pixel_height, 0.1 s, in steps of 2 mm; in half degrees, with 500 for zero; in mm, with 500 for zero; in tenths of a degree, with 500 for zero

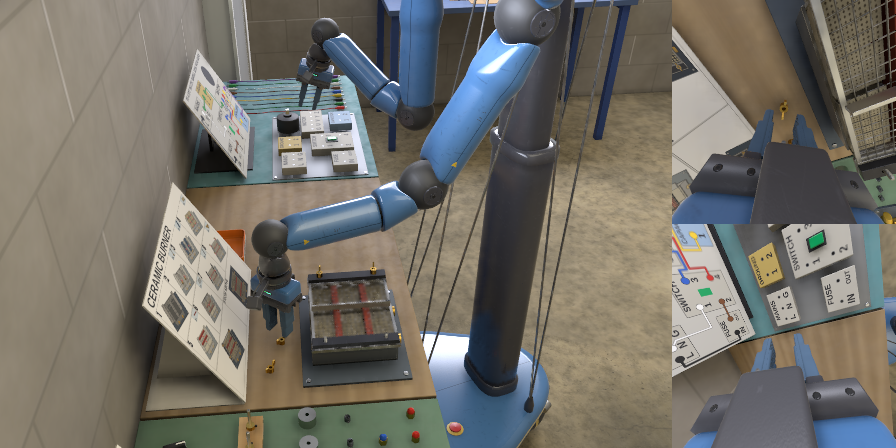R -97 790 1802, -25 95 16, 96 26 -8, 29. L -141 969 1063, 0 100 0, 84 0 -54, 30. Base. Camera 1841, -1 56 83, 100 2 0

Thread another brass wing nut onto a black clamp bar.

R307102526 L279327433500499500500 B500500500
